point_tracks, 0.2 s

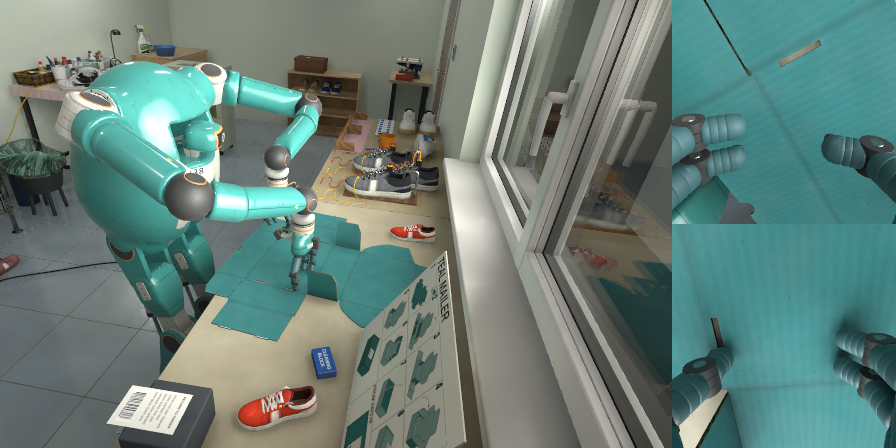R -95 144 1144, -6 86 50, 30 -46 83, 71, tips 0 -45 146, 12 43 147, -12 43 147. L -182 11 1300, -5 86 50, 68 40 -61, 46, tips 0 32 129, 12 -31 131, -12 -31 131. Base. Camera 1476, 6 -87 -49
0: (301.6, 238.3, 1.083)
1: (294.7, 284.3, 1.106)
2: (306.9, 265.7, 1.181)
3: (0.000, -0.045, 0.146)
4: (0.012, 0.043, 0.147)
5: (-0.012, 0.043, 0.147)
10: (276.7, 192.5, 1.240)
11: (283.9, 230.9, 1.280)
12: (271.5, 222.5, 1.321)
13: (0.000, 0.032, 0.129)
14: (0.012, -0.031, 0.131)
15: (-0.012, -0.031, 0.131)
base: (0.000, 0.000, 0.000)

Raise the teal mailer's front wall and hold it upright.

0: (301.6, 243.3, 1.092)
1: (293.8, 289.5, 1.111)
2: (306.8, 270.1, 1.191)
3: (0.000, -0.043, 0.146)
4: (0.012, 0.050, 0.148)
5: (-0.012, 0.050, 0.148)
10: (268.7, 193.3, 1.244)
11: (278.2, 231.0, 1.286)
12: (263.4, 224.1, 1.321)
13: (0.000, 0.032, 0.130)
14: (0.012, -0.031, 0.130)
